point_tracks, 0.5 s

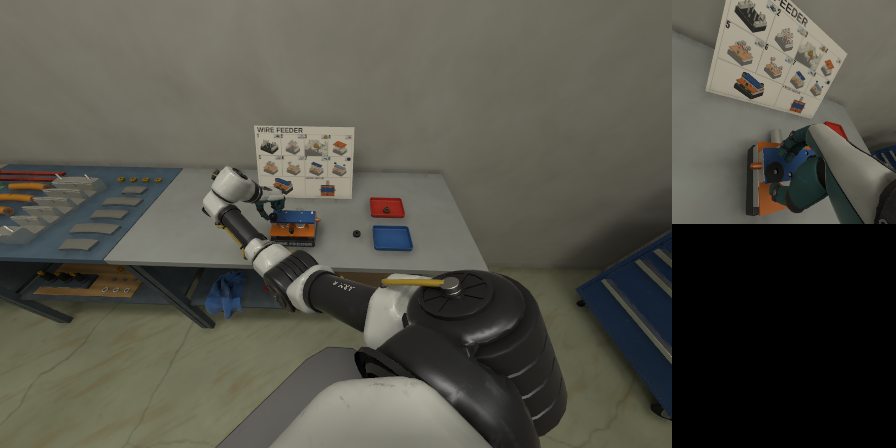R -223 -41 783, -1 68 74, 55 -61 57, 37, tips 14 21 124, 24 72 125, 6 72 125, -10 42 58, -22 41 52. Base. Head -43 47. Camera 675, 0 -68 -73
0: (263.6, 183.7, 0.695)
1: (265.4, 216.2, 0.767)
2: (277.0, 206.8, 0.799)
3: (0.014, 0.021, 0.124)
4: (0.024, 0.072, 0.125)
5: (0.006, 0.072, 0.125)
6: (-0.010, 0.042, 0.058)
7: (-0.022, 0.041, 0.052)
base: (0.000, 0.000, 0.000)
head: (-0.744, 0.820)

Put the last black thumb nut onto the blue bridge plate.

0: (299.0, 183.0, 0.692)
1: (298.9, 216.4, 0.762)
2: (306.8, 205.6, 0.798)
3: (0.015, 0.020, 0.124)
4: (0.024, 0.073, 0.125)
5: (0.006, 0.074, 0.126)
6: (-0.010, 0.040, 0.065)
7: (-0.021, 0.039, 0.059)
